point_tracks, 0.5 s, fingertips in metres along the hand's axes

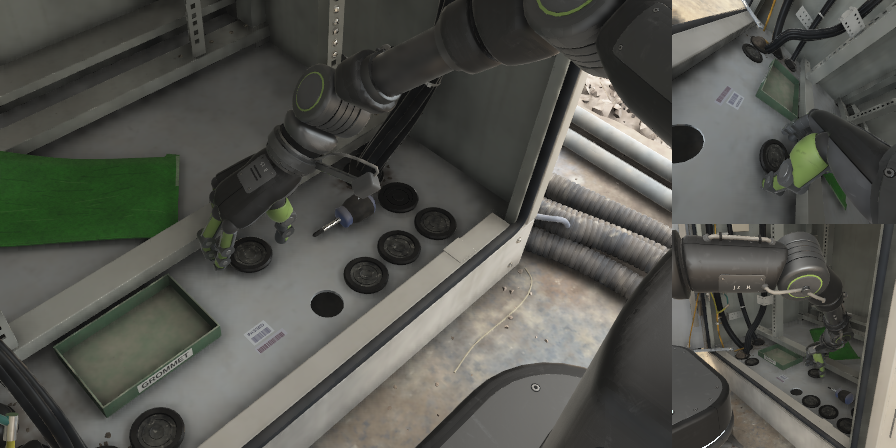R -106 26 874, -7 61 79, -90 31 -32, 68, tips 16 7 113, 26 90 112, 7 92 114, -12 46 64, -26 44 58. Camera 807, 4 -67 -74
0: (244.9, 179.0, 0.780)
1: (280.9, 233.2, 0.888)
2: (213.3, 256.0, 0.860)
3 thumb: (0.016, 0.007, 0.113)
4 index: (0.026, 0.090, 0.112)
5 middle: (0.007, 0.092, 0.114)
6 ring: (-0.012, 0.046, 0.064)
7 little: (-0.026, 0.044, 0.058)

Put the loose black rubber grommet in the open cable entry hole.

0: (245.1, 181.1, 0.786)
1: (280.7, 234.6, 0.894)
2: (213.7, 257.1, 0.866)
3 thumb: (0.016, 0.008, 0.114)
4 index: (0.026, 0.092, 0.113)
5 middle: (0.006, 0.093, 0.114)
